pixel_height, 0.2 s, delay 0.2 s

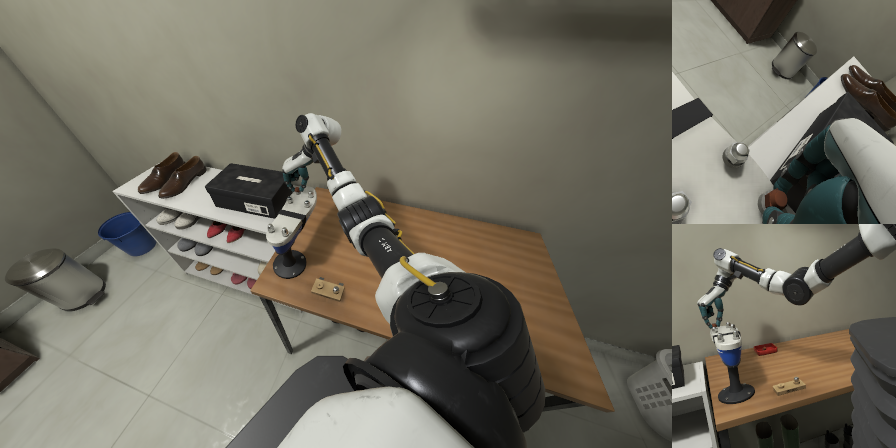R -130 477 632, 0 100 0, -100 0 1, 4, tips 15 33 124, 16 60 125, 7 45 63, -10 41 57, -22 41 51. Base. Head -47 45. Camera 687, 1 72 69, 100 -1 0

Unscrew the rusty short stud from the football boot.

R296187210499485500506t500495500i501505500m500499500r500499501l500499501 B500500500 E500500
